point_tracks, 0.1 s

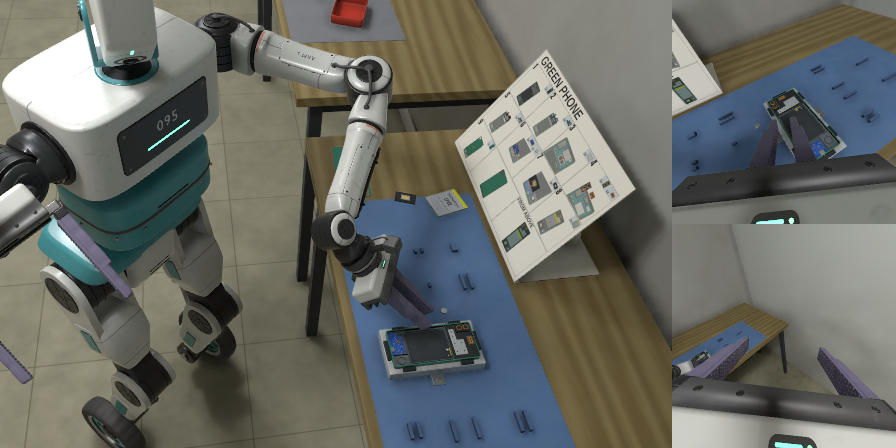R -300 121 757, 65 75 7, -69 63 -37, 128. L 165 171 1239, 65 62 44, -24 72 -65, 23. Base. Camera 1102, 9 -65 -75
0: (0.7, 250.0, 0.749)
1: (124.9, 285.8, 0.785)
2: (17.2, 374.9, 0.730)
10: (383.2, 277.2, 1.186)
11: (421.2, 323.8, 1.225)
12: (424.8, 305.2, 1.253)
base: (0.000, 0.000, 0.000)

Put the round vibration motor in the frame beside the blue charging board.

0: (0.8, 250.5, 0.750)
1: (124.9, 286.4, 0.785)
2: (17.1, 375.4, 0.731)
10: (393.4, 265.7, 1.206)
11: (426.4, 317.2, 1.238)
12: (433.3, 300.0, 1.265)
